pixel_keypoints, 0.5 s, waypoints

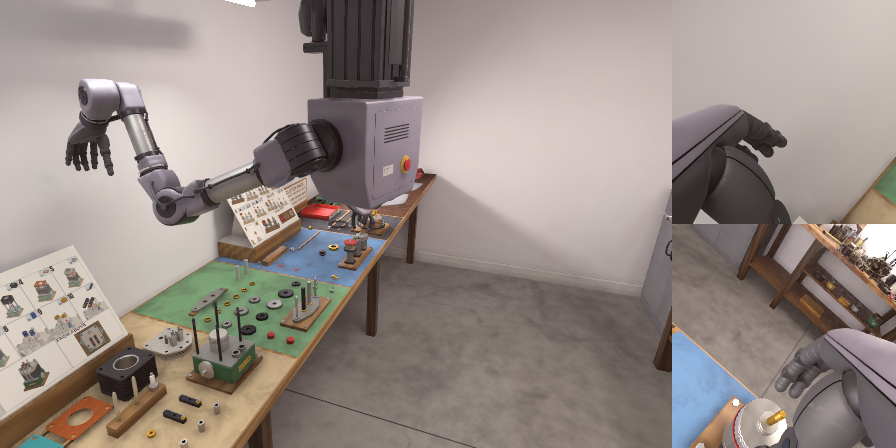R 122 16 1903, -1 94 35, 97 9 -23, 55, tips 18 10 124, 23 77 125, 5 82 126, -12 43 56, -28 40 50. L -646 -152 1122, 0 94 35, 80 21 -56, 96, tips 15 12 123, 26 -105 124, 5 -106 125, -16 -106 122, -40 -102 103. Base. Camera 1618, 0 -94 -35

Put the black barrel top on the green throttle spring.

R513461490506499481518497498t497510500i500497500m500493499r500497510l501497509 L256349500 B500500500
